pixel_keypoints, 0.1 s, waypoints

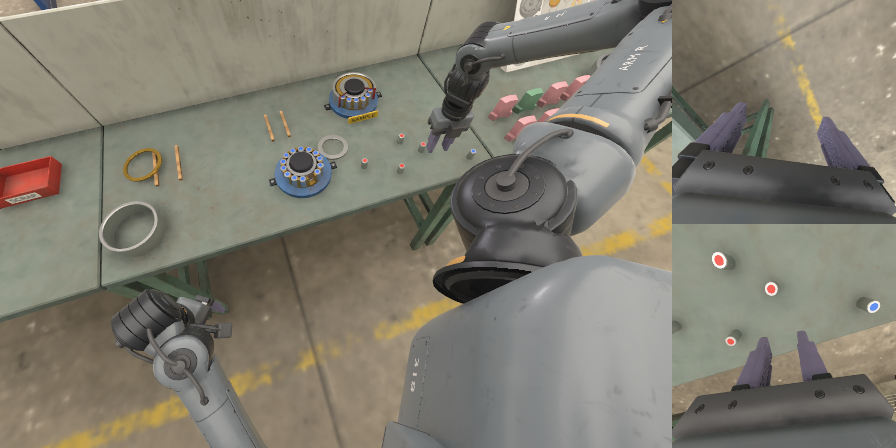R 295 -227 824, 0 44 90, 99 -15 8, 36. L -279 232 611, 0 44 90, -29 86 -42, 94. Base. Head -73 64. Camera 736, 0 -44 -90

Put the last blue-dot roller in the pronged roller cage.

R652325514623376512640372513 L342650500 B500500500 E501500
